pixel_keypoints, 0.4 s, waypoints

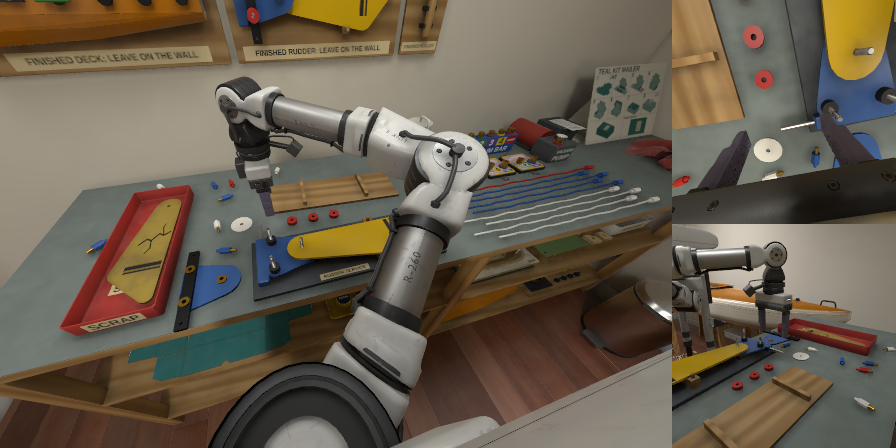R -168 -60 565, 0 71 70, 28 68 -68, 80. Base. Camera 474, 0 -71 -71

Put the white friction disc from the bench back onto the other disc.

R382395542399443535399477540 B500500500
